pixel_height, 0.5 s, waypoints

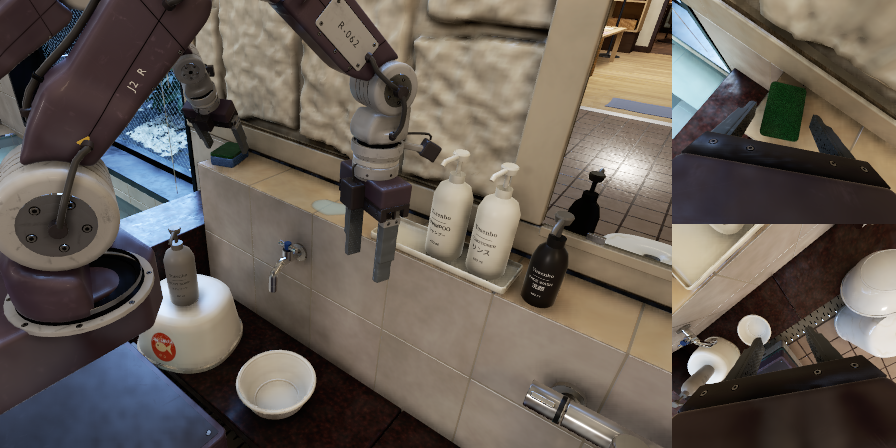R 64 389 573, 0 100 -1, 49 0 -87, 70. L -263 413 1106, 15 86 50, 96 0 -28, 90. Camera 851, 2 50 87, 100 -4 0

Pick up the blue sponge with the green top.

R366258462500499500500 L229150416499500500500
